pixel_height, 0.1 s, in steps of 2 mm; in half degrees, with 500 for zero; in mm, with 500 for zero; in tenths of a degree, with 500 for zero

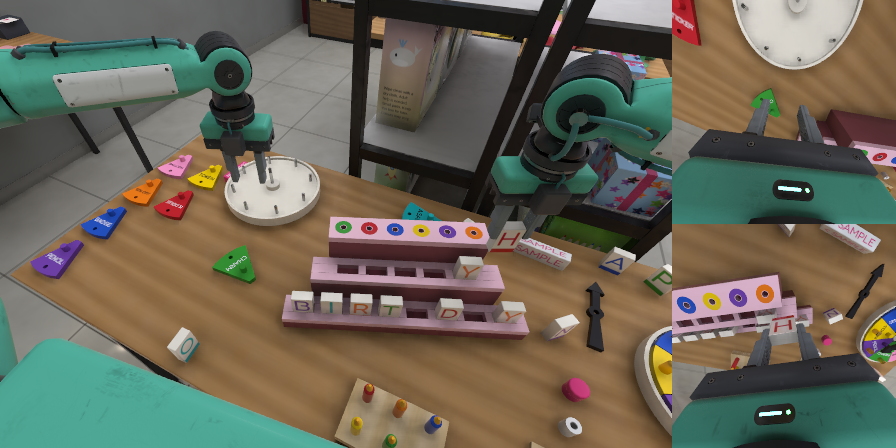R 265 375 328, 1 100 0, 100 -1 -1, 37. L -169 405 495, -2 100 0, 100 2 -6, 42. Base. Camera 1390, 0 74 67, 100 0 0

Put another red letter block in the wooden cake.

R473228508500501501492 L248174493 B500500500
